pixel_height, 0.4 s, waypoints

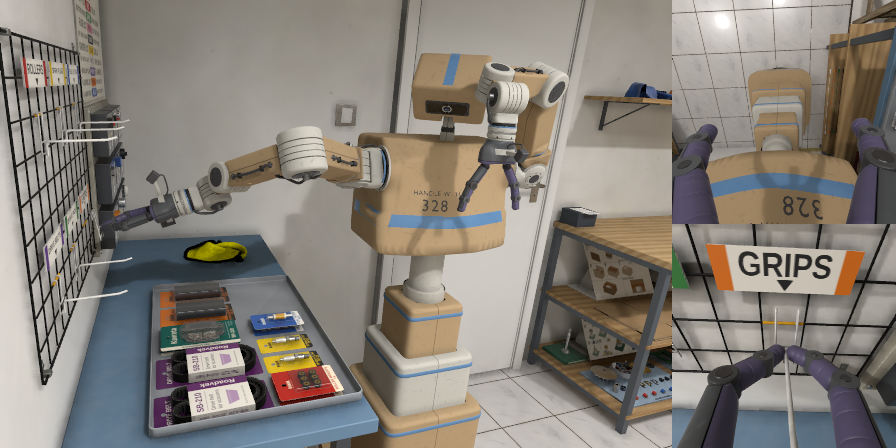R -474 315 955, -90 30 -32, -34 0 94, 0, tips 0 -6 146, 0 10 147. L 365 227 1015, 0 100 0, -94 0 -35, 126, tips 0 75 146, 0 -74 147. Base. Camera 566, 2 28 96, 100 -7 0

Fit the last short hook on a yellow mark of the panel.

R099227247504504492500t500503499i500493497 L489204339 B500500500
